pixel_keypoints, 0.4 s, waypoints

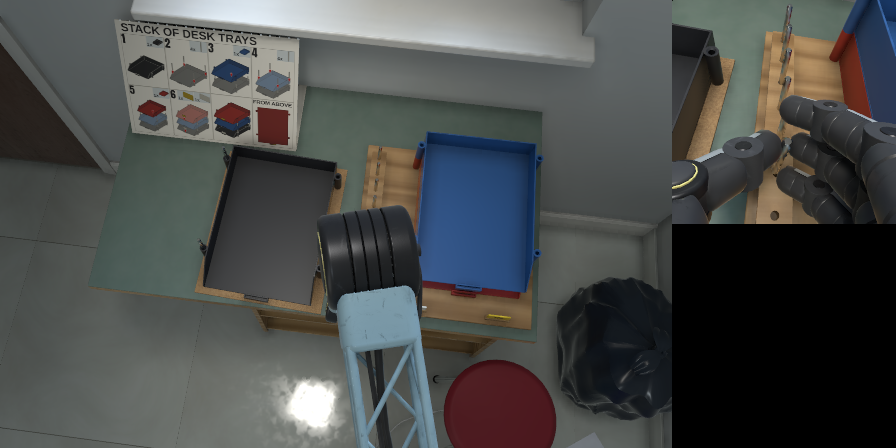R 74 11 1485, 17 -51 85, 99 8 -15, 4, tips 0 -14 175, 30 6 176, 0 13 179, -30 6 176. Camera 1522, 0 -34 -94

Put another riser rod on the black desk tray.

R519512462523469465530470466t500505498i500500500m500494498r500500500
